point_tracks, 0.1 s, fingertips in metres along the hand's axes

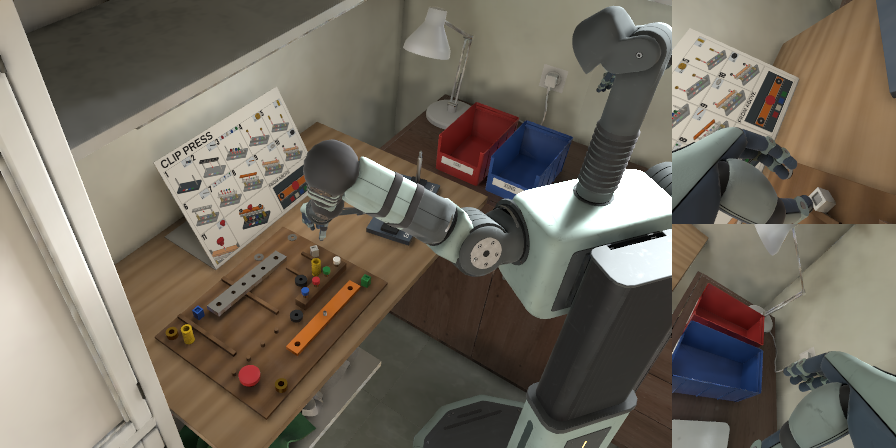R 674 -305 1443, 1 73 69, -30 -65 70, 81, tips 13 -10 103, 18 89 104, 3 90 105, -11 90 102. L -43 17 1442, 0 72 69, 38 64 -67, 27, tips 12 -19 104, 20 -59 105, 5 -59 106, -8 -34 55. Base. Camera 1091, 0 -73 -69
0: (629.1, 51.7, 1.361)
1: (625.9, 108.2, 1.408)
2: (600.1, 87.2, 1.478)
3 thumb: (0.013, -0.010, 0.103)
4 index: (0.018, 0.089, 0.104)
5 middle: (0.003, 0.090, 0.105)
6 ring: (-0.011, 0.090, 0.102)
10: (316.3, 192.5, 1.359)
11: (321.0, 236.4, 1.427)
12: (313.9, 223.7, 1.458)
13 thumb: (0.012, -0.019, 0.104)
14 index: (0.020, -0.059, 0.105)
15 middle: (0.005, -0.059, 0.106)
16 ring: (-0.008, -0.034, 0.055)
base: (0.000, 0.000, 0.000)

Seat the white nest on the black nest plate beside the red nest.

0: (629.1, 51.7, 1.362)
1: (625.9, 108.1, 1.410)
2: (600.1, 87.2, 1.480)
10: (311.0, 203.0, 1.371)
11: (315.5, 246.1, 1.438)
12: (309.5, 233.2, 1.470)
